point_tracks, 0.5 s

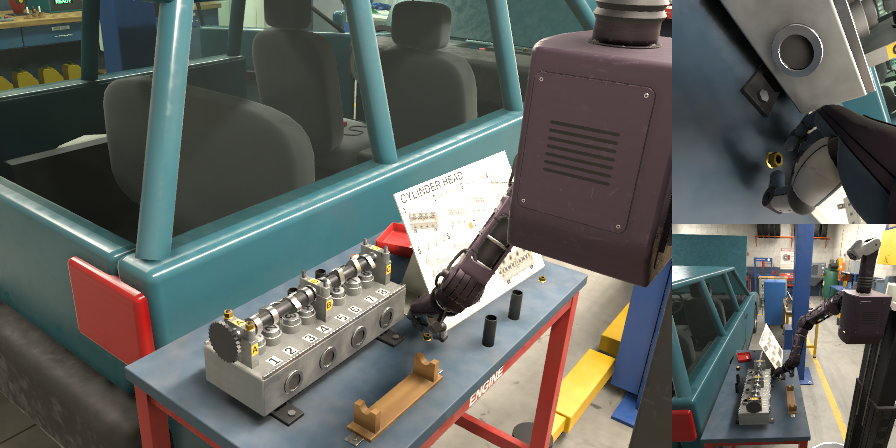R 188 224 1331, 21 79 58, -67 -32 67, 15, tips 14 20 91, 14 59 92, 6 37 62, -8 34 56, -18 33 50. Base. Camera 1559, 2 -91 -41
0: (420.3, 290.5, 1.261)
1: (434.8, 337.4, 1.319)
2: (421.7, 330.0, 1.343)
3: (0.014, 0.020, 0.091)
4: (0.014, 0.059, 0.092)
5: (0.006, 0.037, 0.062)
6: (-0.008, 0.034, 0.056)
7: (-0.018, 0.033, 0.050)
base: (0.000, 0.000, 0.000)

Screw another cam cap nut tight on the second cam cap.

0: (420.2, 294.9, 1.265)
1: (433.7, 340.9, 1.324)
2: (422.3, 334.4, 1.345)
3: (0.015, 0.025, 0.091)
4: (0.015, 0.053, 0.092)
5: (0.006, 0.036, 0.062)
